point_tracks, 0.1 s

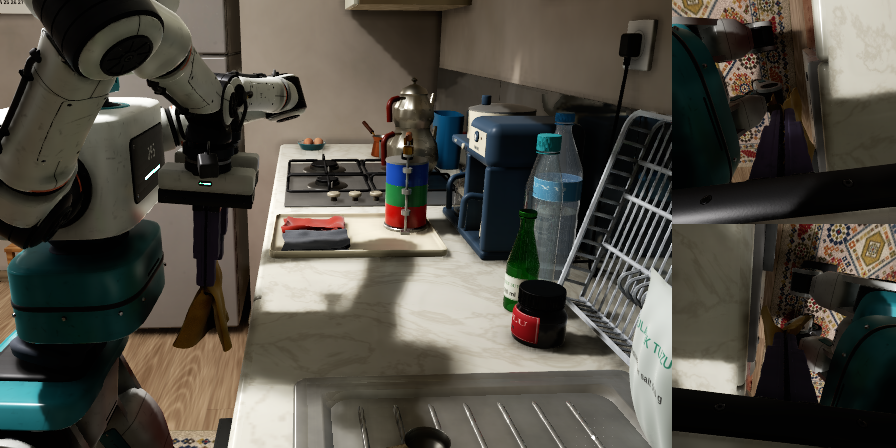R -193 77 917, -9 93 35, -100 -7 -7, 2. L -202 45 1025, -8 96 25, 100 7 6, 3. Base. Camera 446, 0 -96 -29
0: (206.7, 198.8, 0.875)
1: (212.9, 275.4, 0.917)
2: (197.8, 274.4, 0.916)
10: (216.2, 179.3, 0.995)
11: (220.8, 250.4, 1.026)
12: (206.8, 249.5, 1.024)
base: (0.000, 0.000, 0.000)

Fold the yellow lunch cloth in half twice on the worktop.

0: (206.2, 201.3, 0.876)
1: (213.2, 277.7, 0.919)
2: (196.8, 276.7, 0.917)
10: (215.9, 180.8, 0.996)
11: (221.2, 251.8, 1.027)
12: (205.8, 250.9, 1.025)
